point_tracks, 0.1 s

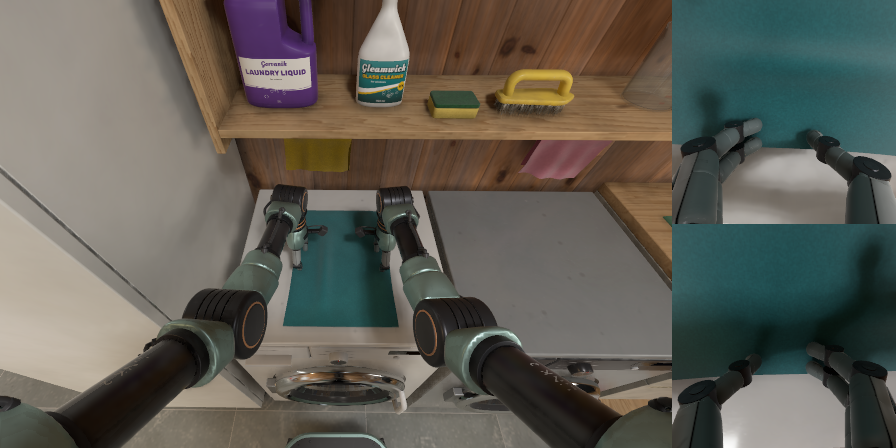R 134 99 850, 0 64 77, 1 -77 64, 48, tips 0 -33 145, 12 32 147, -12 32 147. L -104 95 852, 1 64 77, -1 77 -64, 48, tips 0 33 145, 12 -32 146, -12 -32 146. Base. Head 0 50. Camera 1586, 0 -64 -77
0: (386.1, 231.3, 0.757)
1: (381.7, 266.8, 0.828)
2: (379.6, 247.1, 0.871)
3: (0.000, -0.033, 0.145)
4: (0.012, 0.032, 0.147)
5: (-0.012, 0.032, 0.147)
10: (294.9, 229.8, 0.759)
11: (298.4, 265.2, 0.830)
12: (300.4, 245.7, 0.873)
13: (0.000, 0.033, 0.145)
14: (0.012, -0.032, 0.146)
15: (-0.012, -0.032, 0.146)
base: (0.000, 0.000, 0.000)
head: (-0.002, 0.871)

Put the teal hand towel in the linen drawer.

0: (386.3, 232.3, 0.759)
1: (382.0, 267.5, 0.830)
2: (379.9, 248.0, 0.873)
10: (294.8, 231.0, 0.762)
11: (298.4, 266.1, 0.832)
12: (300.4, 246.7, 0.876)
13: (0.000, 0.034, 0.145)
15: (-0.012, -0.033, 0.146)
